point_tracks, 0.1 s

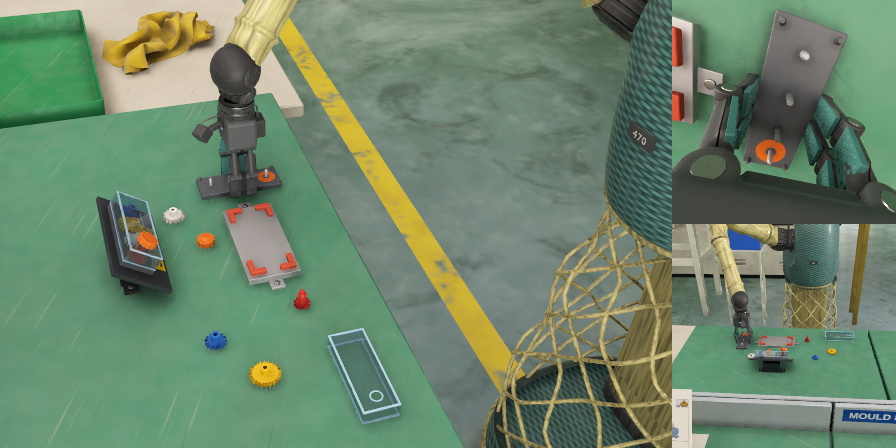R -183 -87 1592, -5 77 64, -32 -62 72, 56. Base. Camera 961, 4 -78 -63
0: (236.1, 123.1, 1.515)
1: (242.7, 188.7, 1.564)
2: (233.0, 165.4, 1.619)
base: (0.000, 0.000, 0.000)

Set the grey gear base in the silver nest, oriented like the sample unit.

0: (235.8, 113.9, 1.503)
1: (241.1, 177.6, 1.558)
2: (234.1, 159.7, 1.601)
